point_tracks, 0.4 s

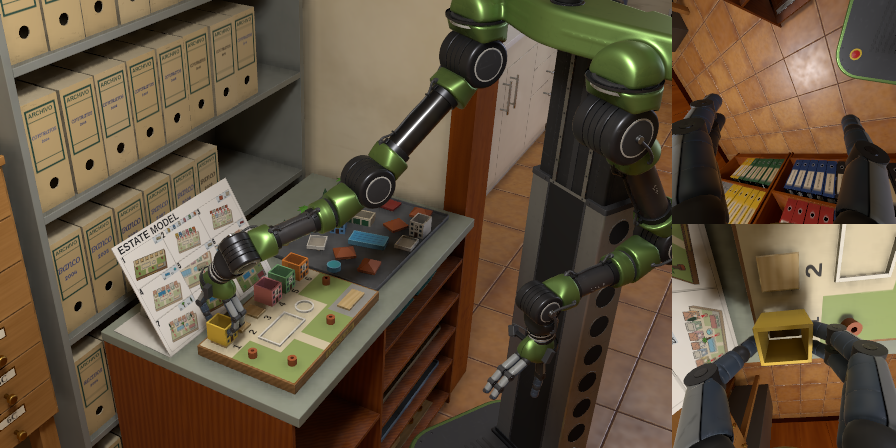R -275 238 1970, 0 86 52, 87 26 -42, 51, tips 0 -34 145, 12 34 146, -12 34 146. L 397 373 1830, -38 88 28, 79 14 60, 126, tips 0 75 145, 12 -74 147, -12 -74 147. Base. Camera 2095, 0 -85 -52
0: (216.6, 281.1, 1.908)
1: (208.5, 317.6, 1.985)
2: (232.4, 326.6, 1.955)
3: (0.000, -0.034, 0.145)
4: (0.012, 0.034, 0.146)
5: (-0.012, 0.034, 0.146)
10: (537.2, 344.9, 1.796)
11: (534.0, 390.7, 1.874)
12: (491.1, 389.3, 1.786)
13: (0.000, 0.075, 0.145)
14: (0.012, -0.074, 0.147)
15: (-0.012, -0.074, 0.147)
base: (0.000, 0.000, 0.000)

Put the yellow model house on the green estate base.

0: (216.9, 285.2, 1.913)
1: (211.2, 322.3, 1.987)
2: (230.1, 329.5, 1.963)
3: (0.000, -0.022, 0.142)
4: (0.012, 0.023, 0.144)
5: (-0.012, 0.022, 0.144)
10: (537.2, 344.9, 1.796)
11: (534.0, 390.8, 1.874)
12: (491.1, 389.3, 1.786)
